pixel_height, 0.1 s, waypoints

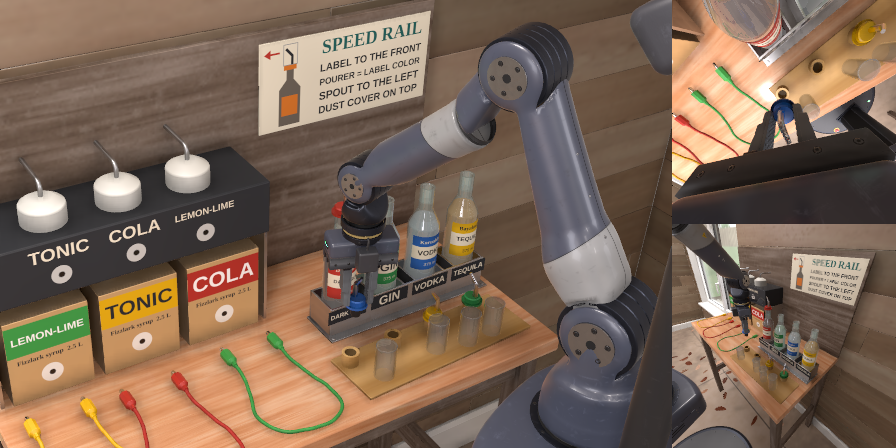R 79 983 1343, -1 100 1, 97 0 24, 28. Base. Camera 1125, 2 53 85, 100 -5 0

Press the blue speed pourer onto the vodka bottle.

R372245218500558501473 B501500501
